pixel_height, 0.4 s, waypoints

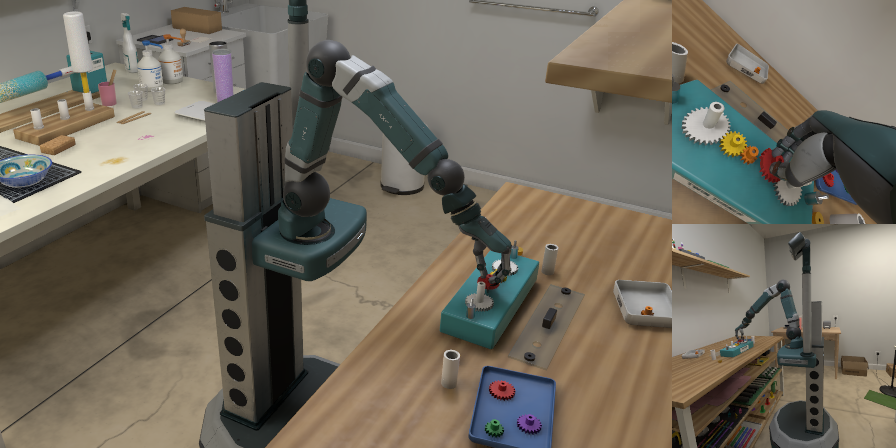R 333 822 1272, 0 100 0, 82 0 -57, 6, tips 15 37 124, 24 57 126, 6 58 125. Base. Camera 925, 0 48 88, 100 0 0

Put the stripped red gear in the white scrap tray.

R502266119500499500494t501511496i499494498m500495498 B500500500
